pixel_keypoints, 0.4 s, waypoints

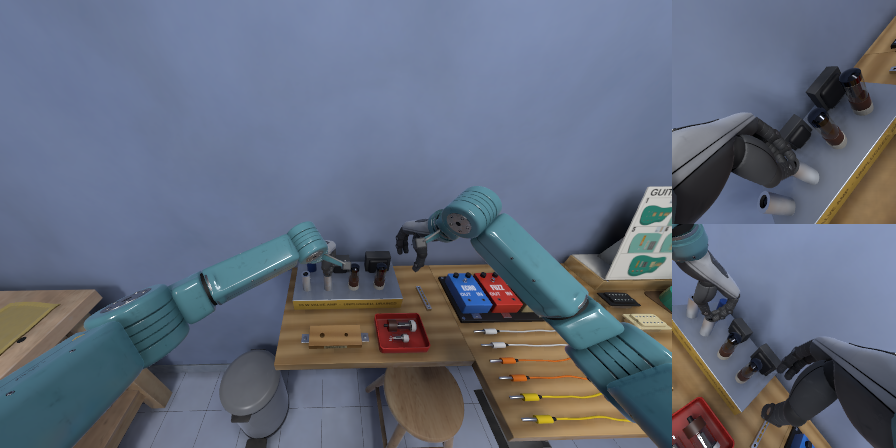R 185 85 565, 0 82 57, -23 -55 80, 49, tips 15 15 125, 24 78 125, 6 79 126. L -24 138 656, 1 81 59, -18 58 -80, 0, tips 15 -43 122, 23 -54 124, 6 -57 124. Base. Camera 608, 0 -82 -57

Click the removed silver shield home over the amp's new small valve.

R582489503579562502566536502t500500500m500500500 L484506448482574409488544489t500532502i501472502m500472502
